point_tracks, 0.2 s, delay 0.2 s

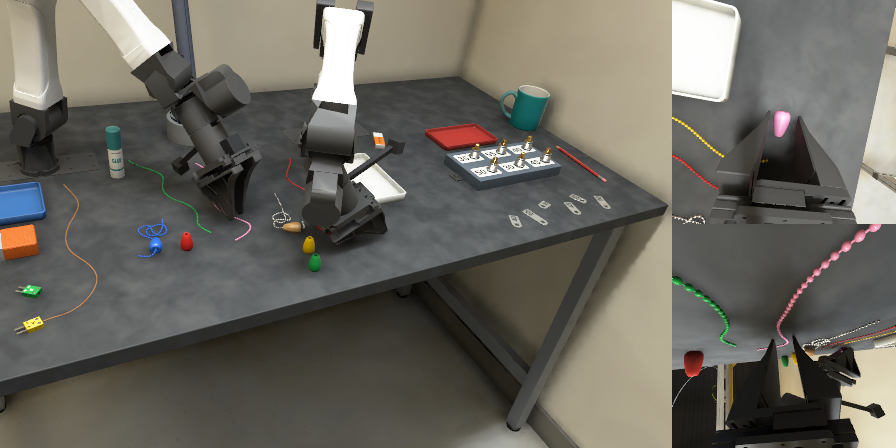R -179 -22 991, 48 86 18, 52 -44 73, 22. L 74 -3 1013, 32 63 71, 47 55 -69, 34. Camera 582, 12 -81 -57
0: (196.6, 149.5, 0.969)
1: (224.4, 215.7, 0.976)
2: (240.2, 205.4, 1.006)
10: (357.2, 175.4, 0.928)
11: (384.7, 230.0, 0.995)
12: (369.1, 213.4, 1.032)

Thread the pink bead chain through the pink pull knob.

0: (196.4, 150.2, 0.969)
1: (228.0, 213.9, 0.982)
2: (236.2, 208.5, 0.998)
10: (357.3, 175.4, 0.928)
11: (382.4, 227.4, 1.001)
12: (371.3, 215.6, 1.027)
